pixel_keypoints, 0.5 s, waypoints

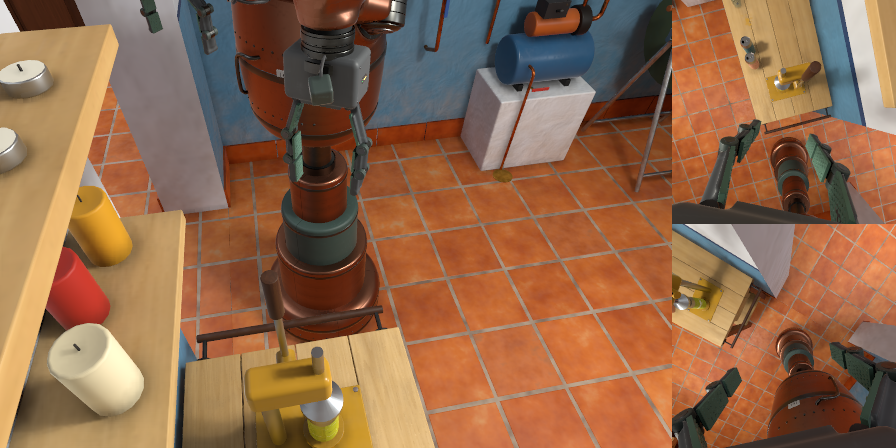R -292 -349 868, 1 66 75, -82 -42 38, 138. L -15 -73 662, -3 75 66, -94 -24 23, 80. Camera 1913, -1 -66 -75

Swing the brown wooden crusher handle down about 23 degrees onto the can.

R329134500 L436421477408517471473540476
